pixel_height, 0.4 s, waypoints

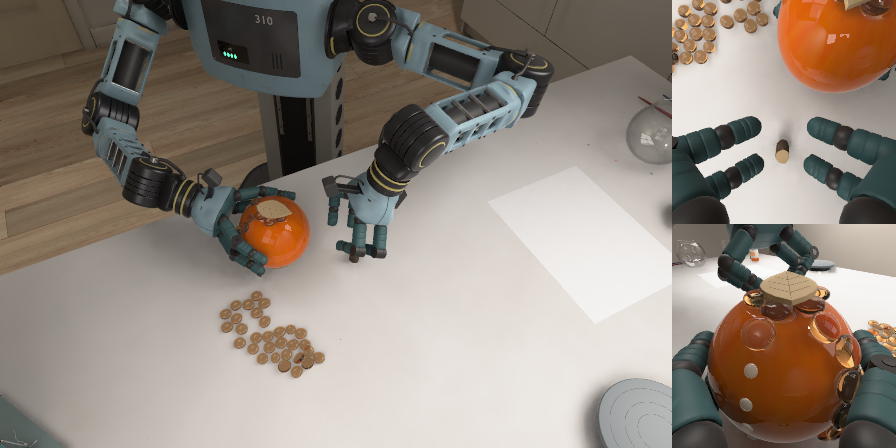R -102 667 506, 93 25 -27, -27 0 -96, 112, tips 19 -67 130, 19 68 130, -19 66 130, -19 -67 130. L 11 658 483, -44 89 -12, -27 0 96, 33, tips 18 25 110, 19 -25 109, -19 -25 110, -19 25 109. Camera 719, 0 79 62, 100 0 0

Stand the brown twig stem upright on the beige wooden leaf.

R273231051500500500492t500503502i500495502m500492503r500511504 L341255019500500500499t500500500i500500500m500500500r500500500
